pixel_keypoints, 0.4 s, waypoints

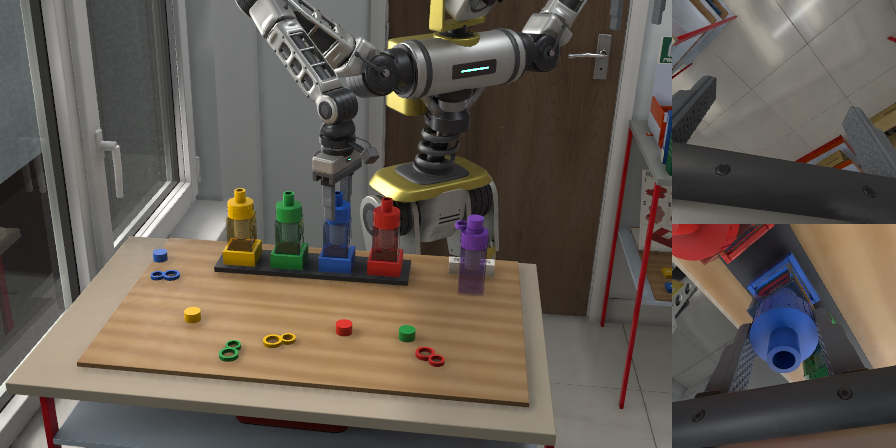R 3 -31 1737, 0 91 42, -51 36 -78, 50. L 639 -432 1877, 0 91 42, 88 -20 43, 110. Base. Camera 847, 0 -91 -42

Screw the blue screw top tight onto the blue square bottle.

R501392500516476487485478515 L805124500 B500500500
